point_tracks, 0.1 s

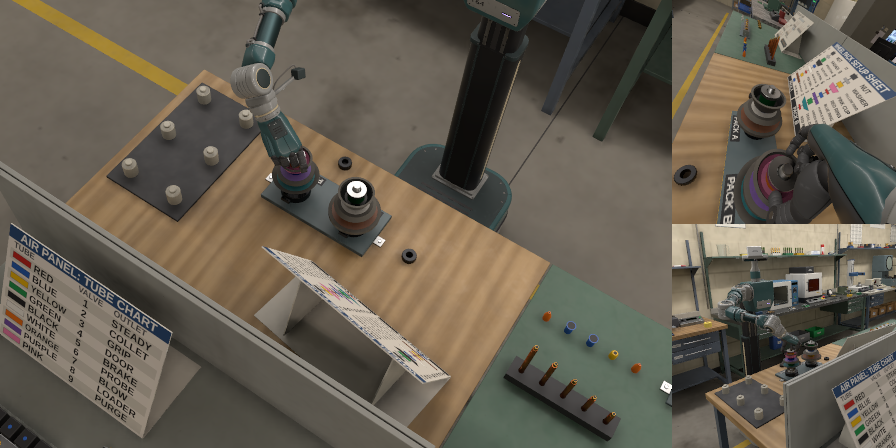R -92 -153 1855, 16 44 88, 44 77 -46, 34, tips 16 13 114, 15 80 113, 6 44 70, -10 40 62, -22 40 56. Base. Camera 2506, 4 -52 -85
0: (284.2, 129.7, 1.749)
1: (290.6, 149.2, 1.867)
2: (300.3, 166.1, 1.843)
3: (0.016, 0.013, 0.114)
4: (0.015, 0.080, 0.113)
5: (0.006, 0.044, 0.070)
6: (-0.010, 0.040, 0.062)
7: (-0.022, 0.040, 0.056)
base: (0.000, 0.000, 0.000)

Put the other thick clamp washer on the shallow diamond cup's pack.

0: (284.1, 126.8, 1.741)
1: (290.0, 145.4, 1.861)
2: (301.0, 164.4, 1.833)
3: (0.013, 0.008, 0.115)
4: (0.015, 0.084, 0.115)
5: (0.006, 0.044, 0.074)
6: (-0.010, 0.041, 0.064)
7: (-0.021, 0.039, 0.058)
base: (0.000, 0.000, -0.001)
